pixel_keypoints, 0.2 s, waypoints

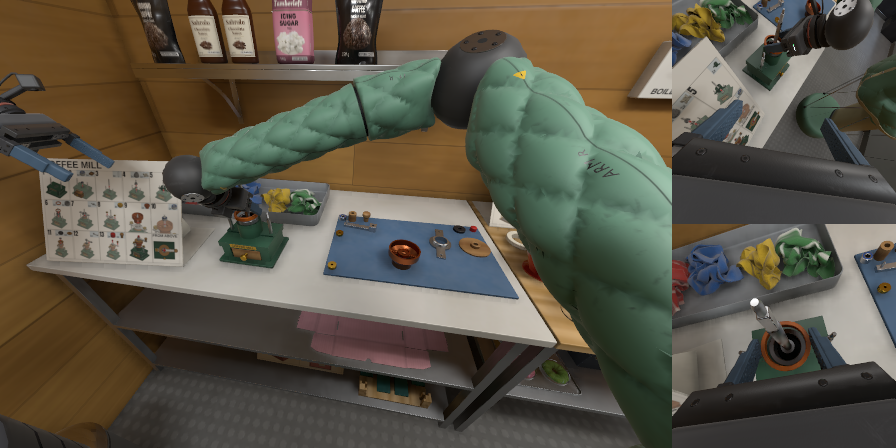R -255 -39 632, 11 23 97, 99 10 -14, 66. L -522 -119 468, 69 57 45, 21 43 -88, 110. Camera 487, 1 -82 -58

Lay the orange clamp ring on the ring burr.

R384460508397479505422483507 L175348500
